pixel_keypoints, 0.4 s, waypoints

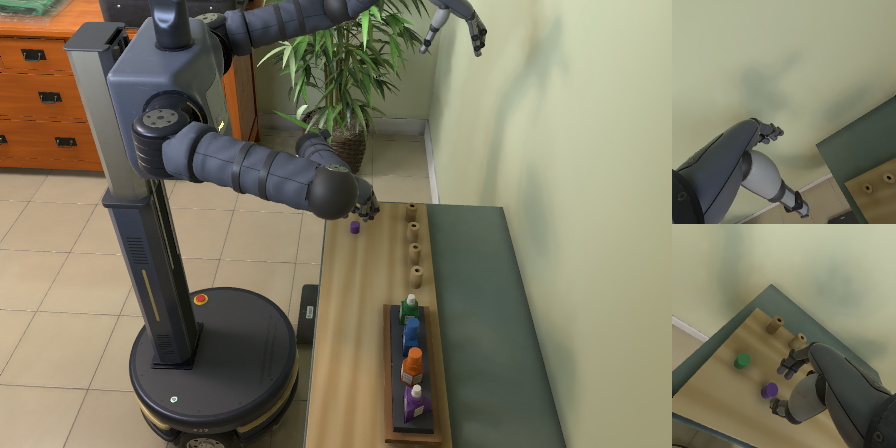R 49 -24 1398, -2 75 67, 100 7 -5, 34, tips 15 22 125, 24 71 125, 6 71 125, -10 40 66, -22 39 59. L 248 -378 1236, -2 75 66, -100 -3 1, 96, tips 15 12 123, 21 -106 124, 4 -106 125, -13 -107 122, -28 -104 102. Base. Camera 985, 2 -75 -66

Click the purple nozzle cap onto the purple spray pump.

R520435511509492509528494510t500502500i500498500m500498500r500500500l500500500 L622156500 B500500500
